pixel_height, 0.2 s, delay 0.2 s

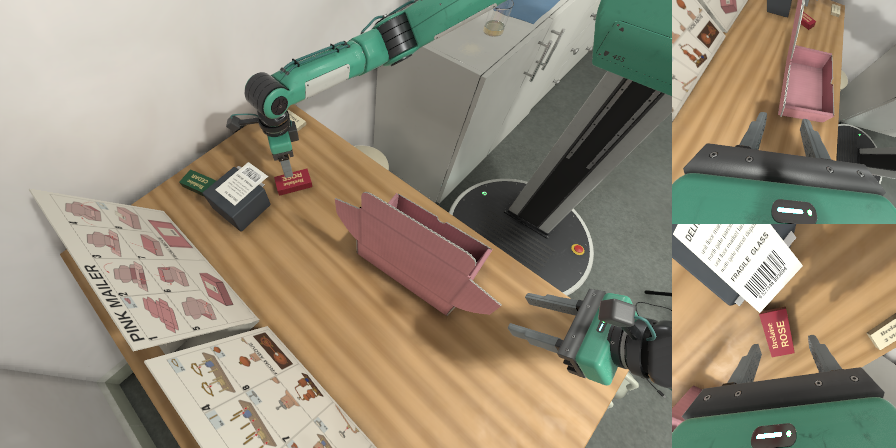R -170 679 576, -1 100 2, -25 -2 97, 70. L 268 555 141, -54 71 46, 63 -2 78, 50. Base. Camera 770, -5 87 49, 100 6 0

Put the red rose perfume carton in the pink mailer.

R291175038500497500492 L526314215 B500500500
